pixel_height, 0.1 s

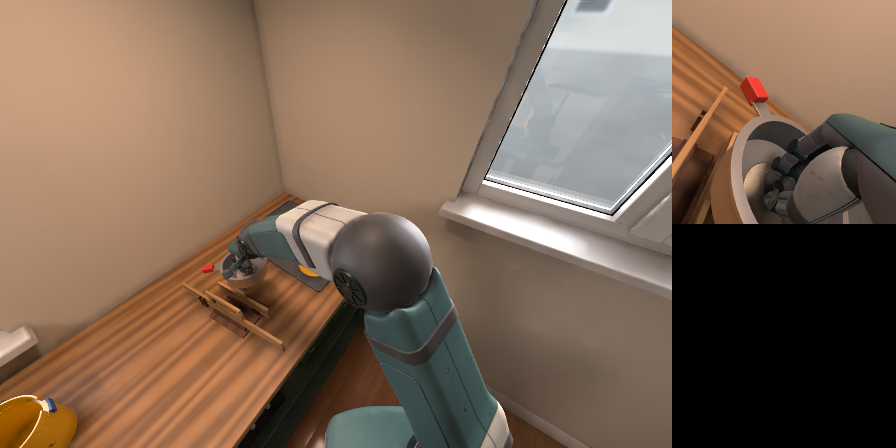R -262 584 454, -2 100 1, -70 -2 72, 4, tips 14 37 124, 25 55 126, 7 56 125. Base. Head 4 42. Camera 769, 0 67 74, 100 0 0

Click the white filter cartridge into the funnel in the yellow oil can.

R245268185500500500496t500515494i498493497m500492496 B500500502
